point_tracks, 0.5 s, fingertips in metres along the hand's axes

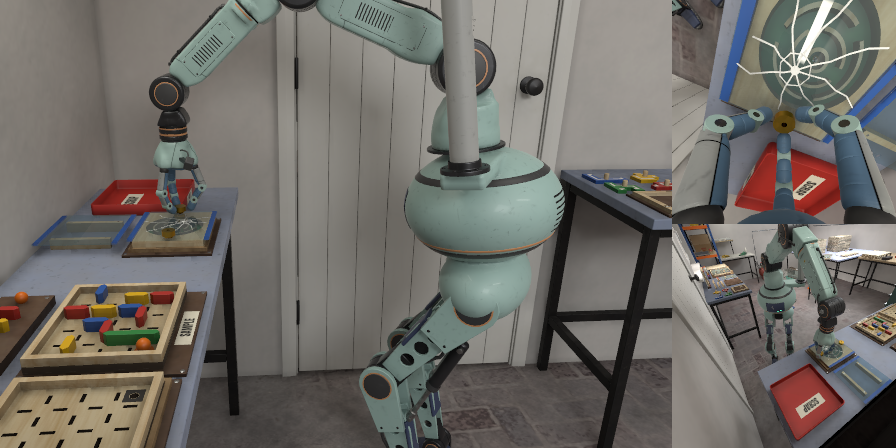R -354 -44 1289, -1 94 35, -100 1 -5, 31, tips 0 -24 147, 21 12 147, -21 12 147. Base. Camera 457, 2 -94 -34
0: (174.2, 151.6, 1.247)
1: (190.3, 203.4, 1.290)
2: (167.4, 203.5, 1.288)
3 thumb: (0.000, -0.024, 0.147)
4 index: (0.021, 0.012, 0.147)
5 middle: (-0.021, 0.012, 0.147)
base: (0.000, 0.000, 0.000)

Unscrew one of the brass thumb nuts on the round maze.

0: (174.7, 151.6, 1.248)
1: (180.9, 206.9, 1.267)
2: (176.9, 200.3, 1.311)
4 index: (0.021, 0.011, 0.147)
